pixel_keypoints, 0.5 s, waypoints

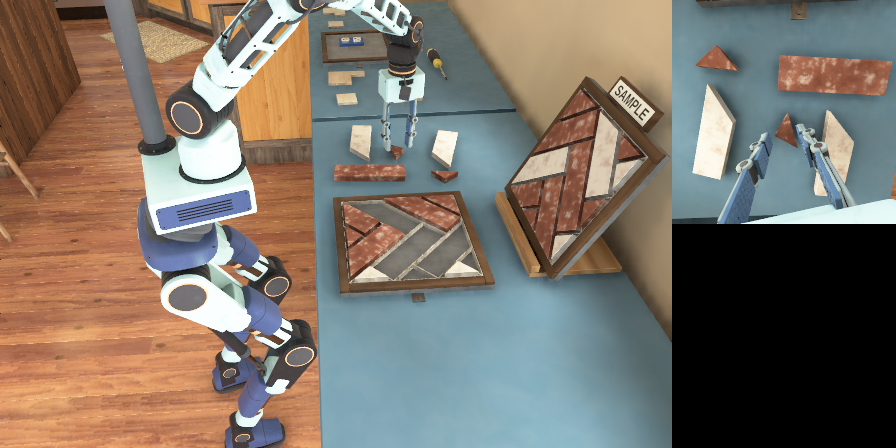R 158 -214 1366, 3 77 63, -96 19 -19, 44. Base. Camera 1609, -3 -77 -63

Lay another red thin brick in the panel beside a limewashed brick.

R563313505572375505549381505 B500500500
